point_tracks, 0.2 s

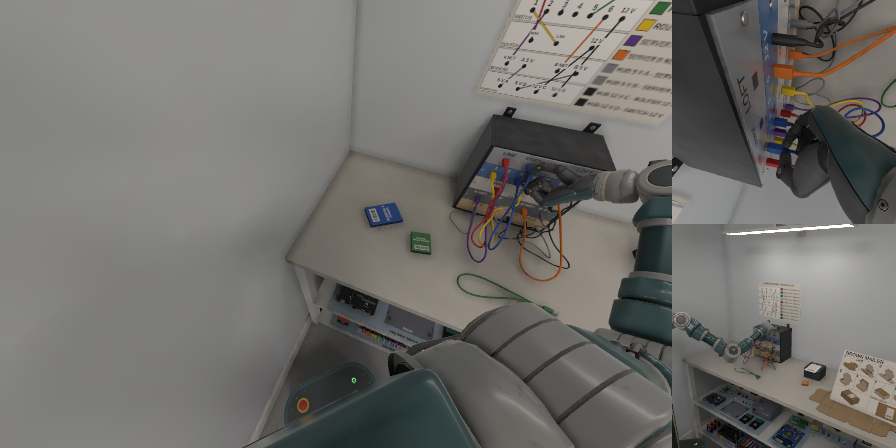R 478 -133 595, -56 -65 50, -3 62 78, 0, tips 15 40 107, 18 59 109, 7 44 65, -10 41 58, -21 41 53. Base. Camera 632, 0 -58 -82
0: (576.9, 199.0, 0.535)
1: (528.0, 166.9, 0.587)
2: (522.8, 173.3, 0.603)
3: (0.015, 0.040, 0.107)
4: (0.018, 0.059, 0.109)
5: (0.007, 0.044, 0.065)
6: (-0.010, 0.041, 0.058)
7: (-0.021, 0.041, 0.053)
base: (0.000, 0.000, 0.000)

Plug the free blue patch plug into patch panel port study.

0: (576.2, 195.6, 0.538)
1: (527.8, 164.0, 0.591)
2: (522.5, 170.5, 0.607)
3: (0.022, 0.064, 0.088)
4: (0.024, 0.034, 0.090)
5: (0.007, 0.044, 0.064)
6: (-0.010, 0.041, 0.057)
7: (-0.021, 0.041, 0.051)
